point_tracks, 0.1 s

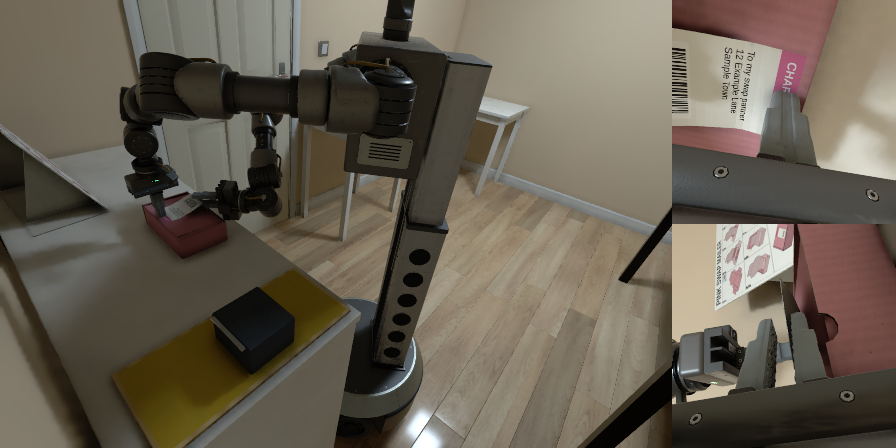R -400 -72 980, -100 -5 8, 1 77 64, 14. L -481 -33 929, -7 81 58, -69 38 -62, 0. Base. Camera 1407, 9 -83 -55
0: (237.1, 200.1, 0.970)
1: (195.3, 193.2, 0.969)
2: (198.4, 202.9, 0.991)
10: (149.0, 171.6, 0.860)
11: (156.2, 212.3, 0.923)
12: (163.5, 209.7, 0.936)
base: (0.000, 0.000, 0.000)

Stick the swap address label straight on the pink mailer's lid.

0: (244.2, 200.2, 0.969)
1: (202.4, 193.3, 0.968)
2: (205.4, 202.9, 0.990)
10: (148.9, 172.5, 0.861)
11: (156.1, 213.2, 0.924)
12: (163.5, 210.5, 0.936)
